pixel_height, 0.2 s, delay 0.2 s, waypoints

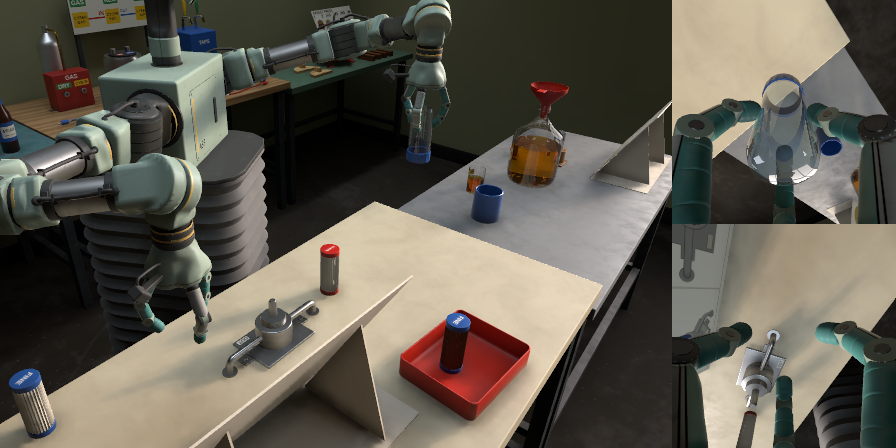R -225 555 662, 0 100 0, -66 0 75, 67, tips 0 -41 146, 36 21 146, -36 21 146. L 217 424 1261, 0 100 0, -62 0 78, 48, tips 0 32 146, 30 -15 146, -27 -15 145. Base. Camera 724, 1 49 87, 100 -2 0

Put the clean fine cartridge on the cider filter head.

R186320170500501500500t500500500i500500500m499500500 L421121301500500500486t501474489i468521482m530520481 B483463375
